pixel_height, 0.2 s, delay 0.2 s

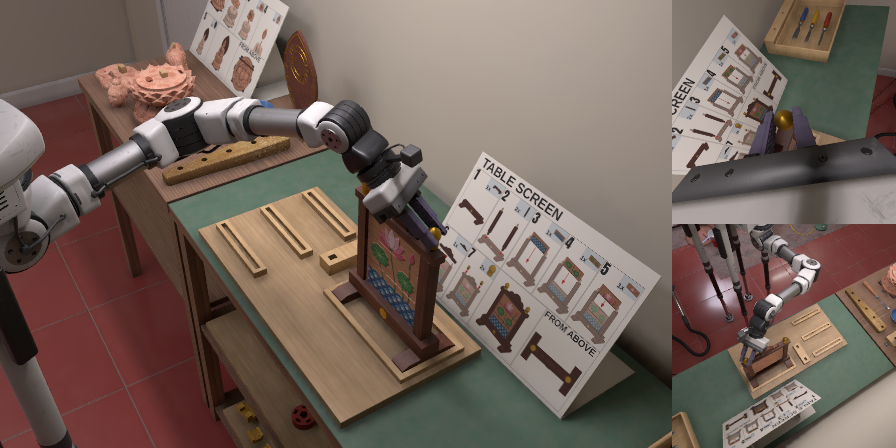R 156 736 874, 64 69 -34, -47 0 -88, 24. Base. Camera 1043, 0 63 77, 100 0 0

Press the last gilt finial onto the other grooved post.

R432239296500500500476
